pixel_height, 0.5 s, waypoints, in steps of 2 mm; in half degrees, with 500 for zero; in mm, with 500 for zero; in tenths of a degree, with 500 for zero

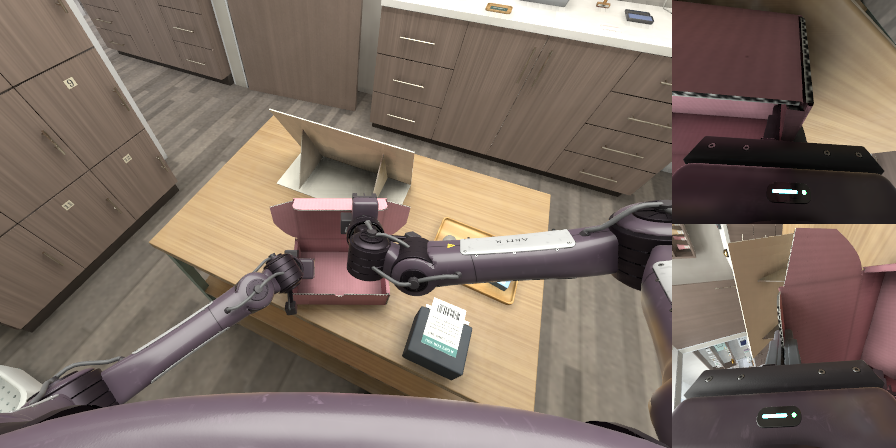R 55 523 426, 1 45 89, -1 89 -45, 2. L -108 741 386, 1 85 53, -100 1 1, 9. Base. Camera 1562, 0 82 58, 100 0 0

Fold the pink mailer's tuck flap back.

R358197510535501499498 L296266407502500500491 B500500500
